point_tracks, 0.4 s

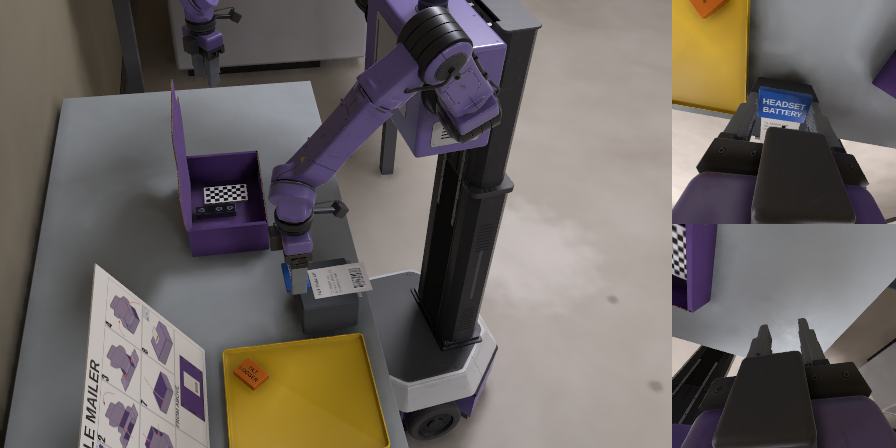R -309 -355 1779, -2 73 69, -72 -49 50, 40. L -76 91 1402, -2 74 68, -21 -67 72, 69. Base. Camera 1147, 2 -73 -68
0: (200.9, 29.4, 1.696)
1: (214.0, 79.8, 1.764)
2: (198.1, 70.0, 1.794)
10: (293.3, 224.8, 1.321)
11: (290.6, 255.0, 1.434)
12: (298.6, 288.6, 1.370)
base: (0.000, 0.000, 0.000)

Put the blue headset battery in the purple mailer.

0: (200.9, 29.3, 1.697)
1: (214.0, 79.7, 1.764)
2: (198.2, 69.9, 1.794)
10: (269.4, 182.5, 1.404)
11: (268.8, 214.7, 1.515)
12: (274.2, 242.9, 1.456)
